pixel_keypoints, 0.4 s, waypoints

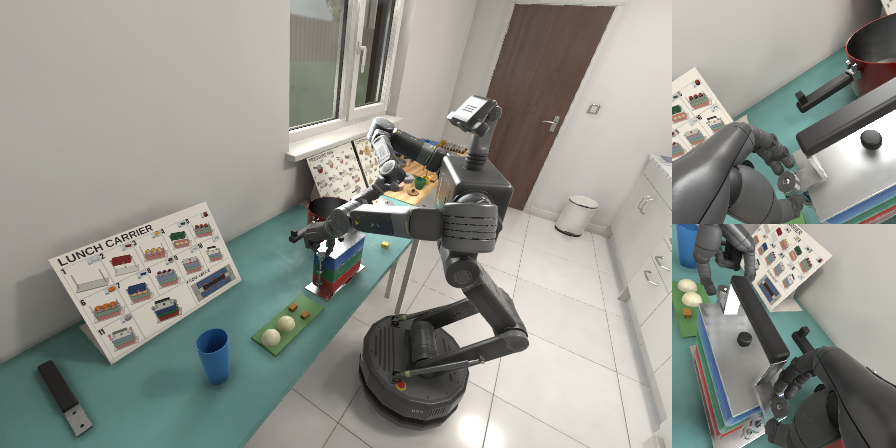R 81 -2 1131, -11 93 35, -99 -6 -14, 30, tips 15 24 124, 24 69 125, 7 69 125, -10 40 67, -21 39 60. L -45 81 974, -1 77 64, 80 40 -45, 30, tips 15 -25 124, 24 -69 126, 6 -70 126, -10 -40 66, -22 -39 60. Base. Camera 764, 9 -85 -51

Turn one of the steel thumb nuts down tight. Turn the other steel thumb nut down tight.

R525451498528498500512497498t500500500i500500500m500500500r500501500l500500500 L484494499491543500479533499t500500500i500500500m500500500r500500500l500500500
